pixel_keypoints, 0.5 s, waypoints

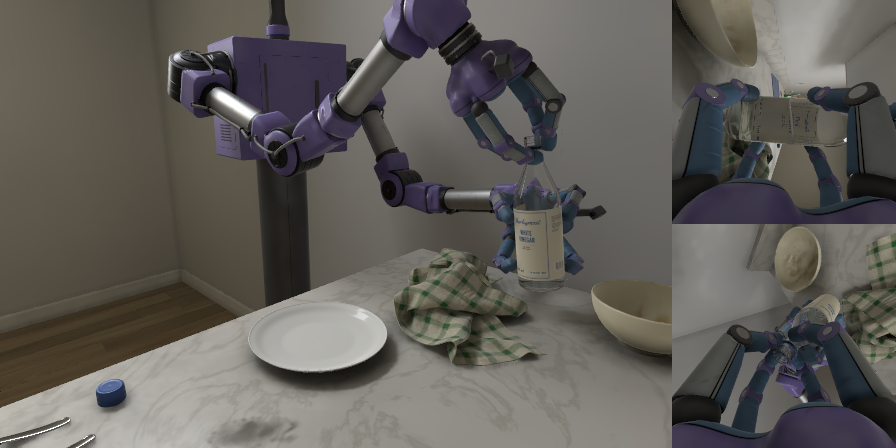R 309 -119 671, 66 74 16, -49 26 83, 21, tips 0 -15 175, 23 -2 177, -2 26 178, -17 1 176. L 329 25 711, -34 30 -89, 56 -70 -45, 94, tips 0 58 179, 60 1 179, -1 -56 179, -59 -1 180. Camera 1247, -2 -96 -26

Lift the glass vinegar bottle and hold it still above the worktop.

R651290500706376509691386490t500503498i468513478m513464475r512508492 L695490500722493508679549493t500476491i464497488m502534488r537503488
